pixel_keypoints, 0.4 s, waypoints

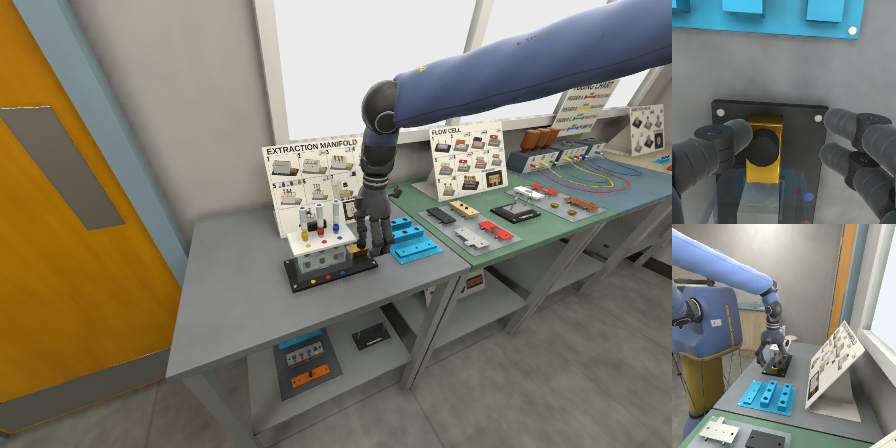R 94 52 650, 0 83 56, 37 52 -77, 54, tips 0 -36 176, 15 40 178, -15 41 178. Base. Head -1 34. Camera 1376, 0 -82 -57

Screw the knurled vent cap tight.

R533470502524516495536534509t500502500i500498501m500498500 B500500500 E500500
